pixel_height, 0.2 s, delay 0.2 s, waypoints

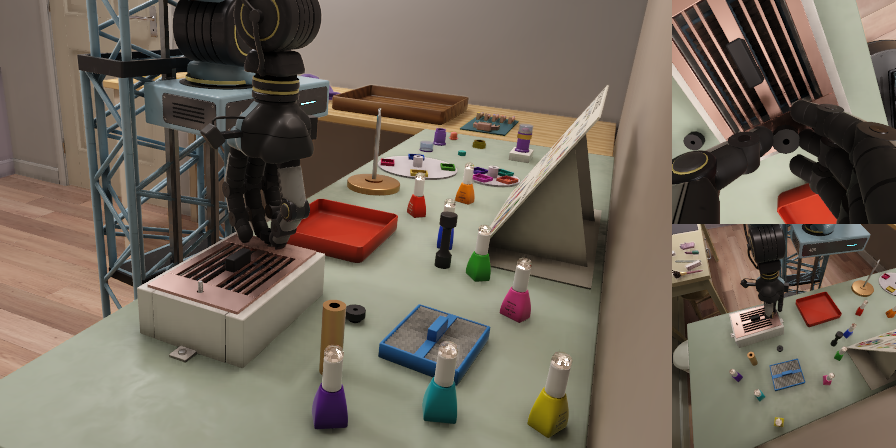R -73 311 772, -2 100 1, -60 -1 80, 22, tips 0 -22 175, 30 15 177, 0 23 179, -30 18 177. Camera 407, 2 36 93, 100 -6 0

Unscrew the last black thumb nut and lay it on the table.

R294204129500508500486t500502500i500502501m500492498r500501501
